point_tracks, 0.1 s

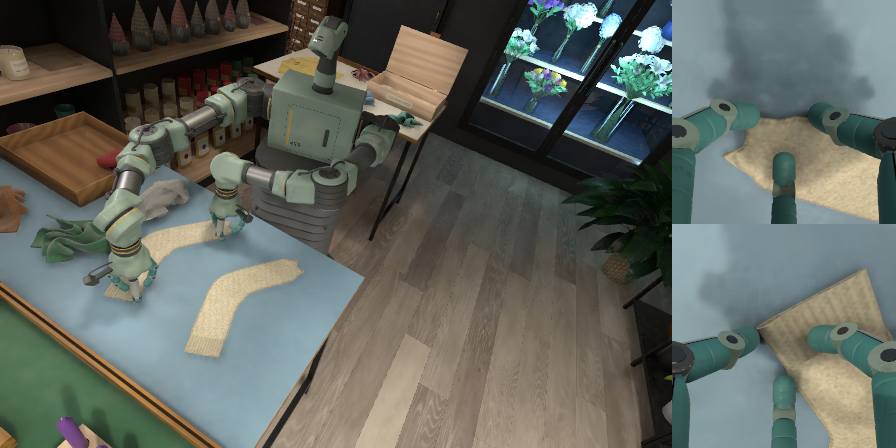R -500 162 931, -21 72 66, -43 -68 60, 40, tips 0 -28 147, 24 14 147, -24 14 147. L -337 23 1136, -21 72 66, -11 65 -75, 40, tips 0 28 147, 24 -14 147, -24 -14 147. Base. Camera 857, 21 -72 -66
0: (128.3, 256.1, 0.852)
1: (137.2, 297.2, 0.913)
2: (134.6, 278.6, 0.949)
3: (0.000, -0.028, 0.147)
4: (0.024, 0.014, 0.147)
5: (-0.024, 0.014, 0.147)
10: (225.7, 200.7, 1.057)
11: (221.6, 237.2, 1.114)
12: (228.2, 224.2, 1.159)
13: (0.000, 0.028, 0.147)
14: (0.024, -0.014, 0.147)
15: (-0.024, -0.014, 0.147)
base: (0.000, 0.000, 0.000)

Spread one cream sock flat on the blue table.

0: (128.6, 256.8, 0.853)
1: (137.4, 297.9, 0.915)
2: (134.8, 279.2, 0.951)
4: (0.025, 0.014, 0.147)
10: (225.5, 201.0, 1.058)
11: (221.5, 237.4, 1.115)
12: (228.0, 224.5, 1.159)
